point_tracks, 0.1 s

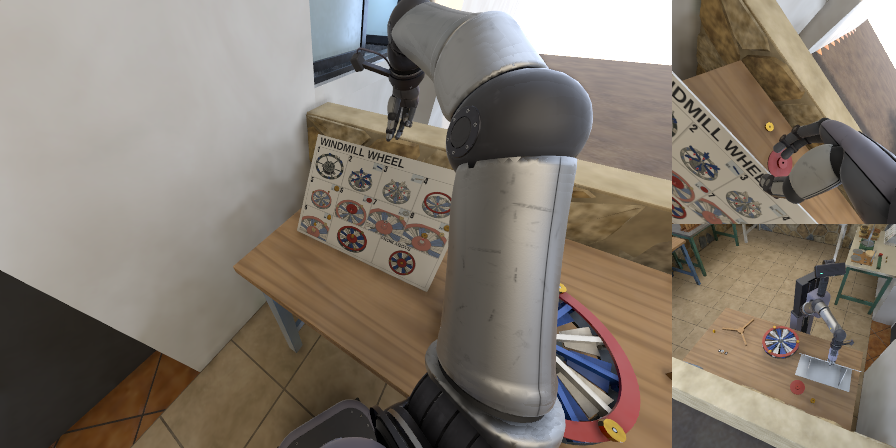R 132 -208 524, -13 84 53, 51 -41 76, 29, tips 13 19 104, 20 59 105, 5 62 104, -8 34 55. Base. Head -26 46. Camera 540, 0 -70 -72
0: (406.9, 72.9, 0.460)
1: (387.9, 135.2, 0.506)
2: (394.5, 133.0, 0.543)
3: (0.013, 0.019, 0.104)
4: (0.020, 0.059, 0.105)
5: (0.005, 0.062, 0.104)
6: (-0.008, 0.034, 0.055)
base: (0.000, 0.000, 0.000)
head: (-0.448, 0.798)

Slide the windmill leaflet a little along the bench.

0: (406.5, 75.9, 0.464)
1: (387.4, 137.5, 0.508)
2: (394.4, 135.1, 0.548)
3: (0.013, 0.017, 0.104)
4: (0.020, 0.062, 0.105)
5: (0.005, 0.062, 0.105)
6: (-0.008, 0.033, 0.055)
head: (-0.447, 0.798)
